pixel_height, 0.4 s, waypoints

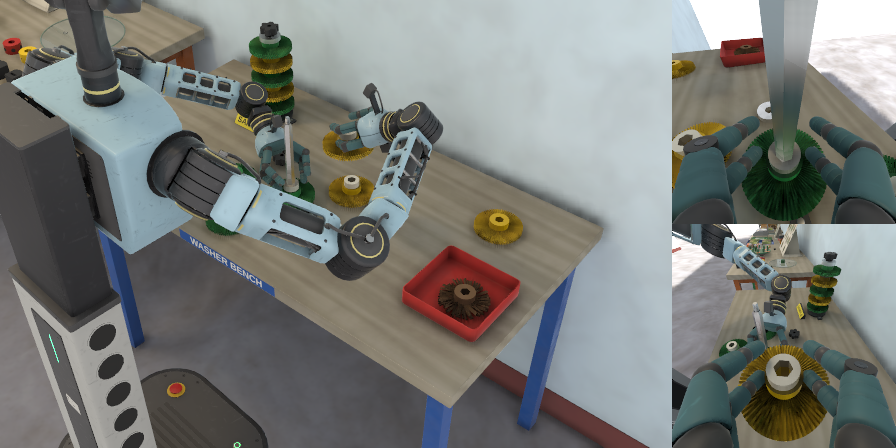R 20 987 1436, -62 47 63, 71 -1 70, 39, tips 19 -27 131, 19 28 131, -19 28 131, -19 -28 131. L -106 1158 1487, 45 48 -76, -86 0 -51, 51, tips 19 34 131, 19 -33 131, -19 -32 131, -19 32 130. Base. Camera 1244, 0 66 75, 100 0 0

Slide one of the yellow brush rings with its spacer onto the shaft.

R321104314499480500501t500500500i500500500m500496499r500504499 L279158106500500500504t500502500i500497500m500496500r500504501 B500500500
